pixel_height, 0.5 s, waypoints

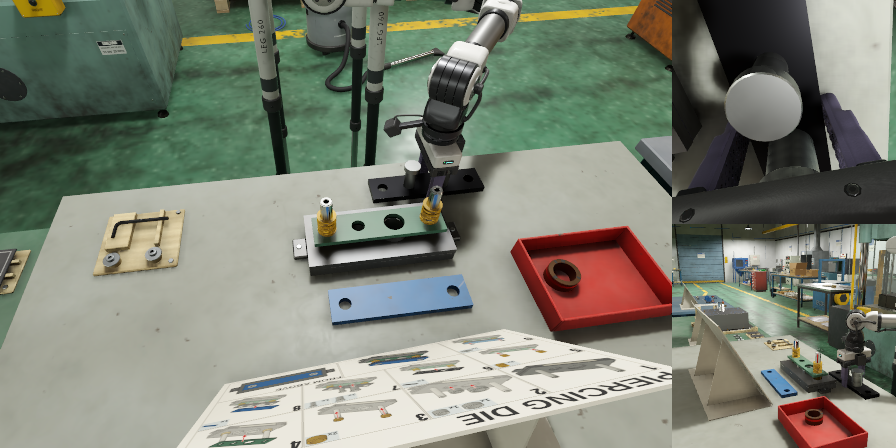R 180 556 543, 0 100 0, -15 0 99, 56. Base. Camera 568, 0 78 62, 100 1 0

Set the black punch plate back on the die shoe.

R430169046500500500490 B500500500
